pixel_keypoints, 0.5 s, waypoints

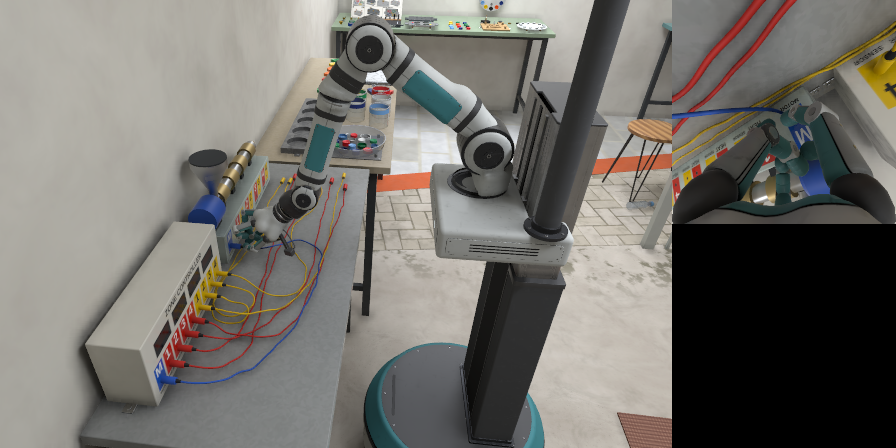R -254 55 1390, -71 53 47, -70 -64 -32, 38, tips 0 28 100, 7 -3 141, 16 22 107, -17 21 107, -19 -5 147. Base. Camera 872, 0 -83 -56

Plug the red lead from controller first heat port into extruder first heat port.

R437495500418540501401518499t500500501i514496507m500500501r500501500l500499500 B500500500
